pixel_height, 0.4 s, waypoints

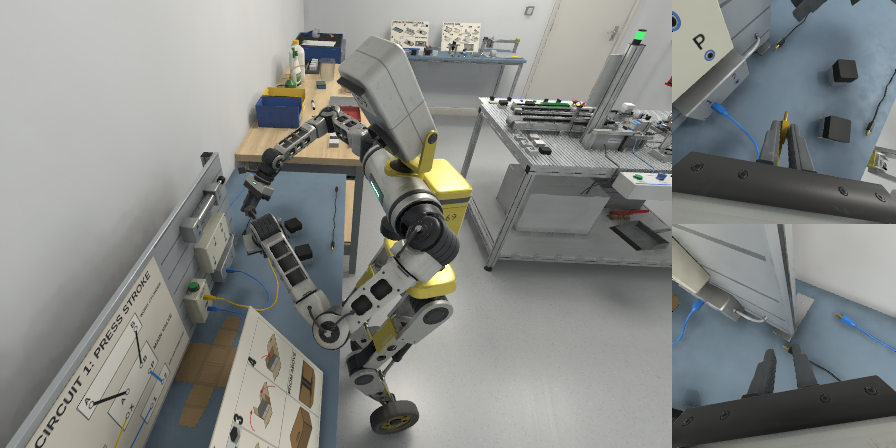R -302 725 971, -47 79 -39, -64 0 77, 23. L -198 706 753, -18 83 53, 92 -5 38, 12. Base. Camera 834, 2 62 78, 100 -2 0

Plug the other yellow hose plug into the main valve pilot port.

R246210109 L255247168492448499488 B500500500
